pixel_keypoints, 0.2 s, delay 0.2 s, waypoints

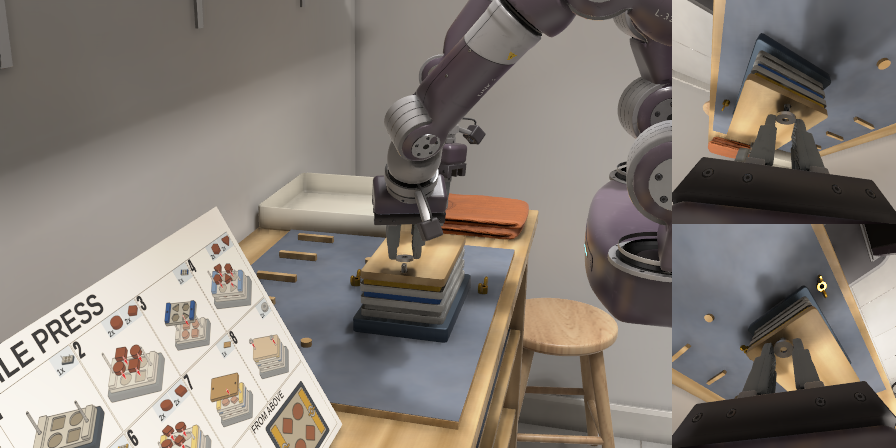R 146 -11 1351, -7 97 23, 73 21 -65, 25. L 98 32 1205, 0 67 74, -100 3 -3, 23. Base. Camera 548, -1 -95 -31

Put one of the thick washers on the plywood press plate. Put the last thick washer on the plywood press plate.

R596383501580490500600498503 L574458497553538502580538502 B500500500
